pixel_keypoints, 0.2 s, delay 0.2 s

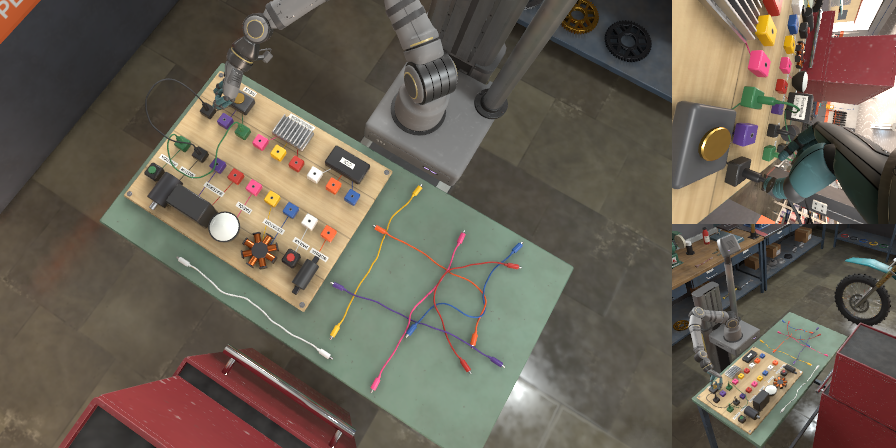R -311 -326 1189, -72 15 68, -2 97 -24, 17, tips 13 19 104, 13 60 105, 6 37 63. Base. Camera 1159, 0 -24 -97

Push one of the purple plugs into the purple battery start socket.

R410262439t500500500i500499500m500500500 B500500500
